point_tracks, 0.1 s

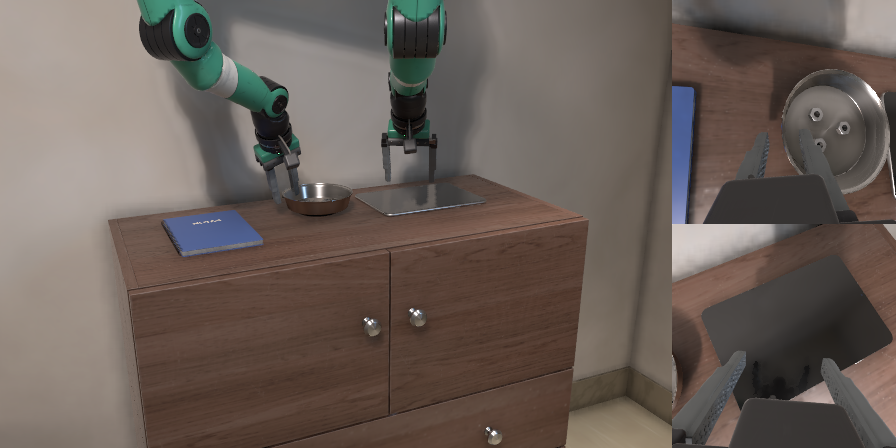R 156 -103 1408, 10 67 73, 99 4 -16, 80. L -103 -63 1368, 8 67 74, 85 -44 30, 32. Base. Camera 1233, -2 -95 -31
0: (408.0, 130.7, 1.320)
1: (385.3, 174.0, 1.416)
2: (432.7, 175.1, 1.400)
10: (276.2, 148.3, 1.280)
11: (295.7, 186.9, 1.376)
12: (274.0, 197.5, 1.361)
base: (0.000, 0.000, 0.000)

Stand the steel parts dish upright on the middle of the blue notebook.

0: (408.0, 130.8, 1.320)
1: (385.3, 174.0, 1.416)
2: (432.7, 175.2, 1.400)
10: (277.4, 157.3, 1.297)
11: (296.6, 194.7, 1.393)
12: (275.1, 205.4, 1.377)
